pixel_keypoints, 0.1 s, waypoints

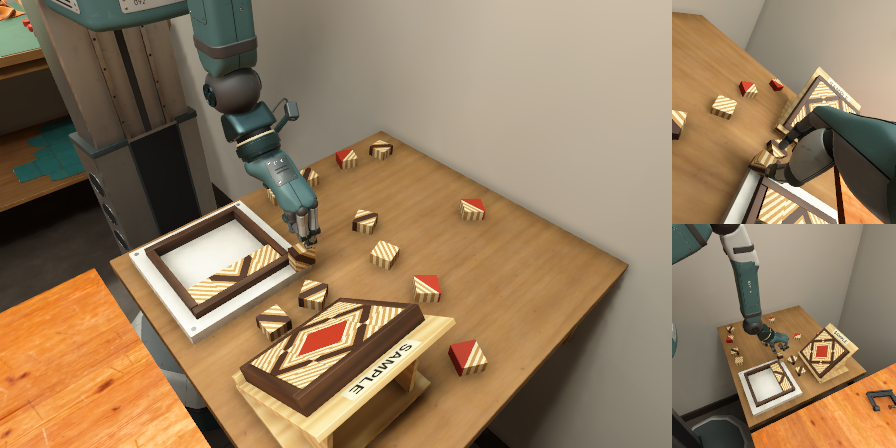R -56 15 713, 4 73 69, 59 54 -60, 16, tips 15 25 125, 15 68 125, 6 44 74. Base. Camera 575, 0 -75 -67

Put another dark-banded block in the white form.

R456433517457512516471534513t500500500i500500500m500500500 B500500500
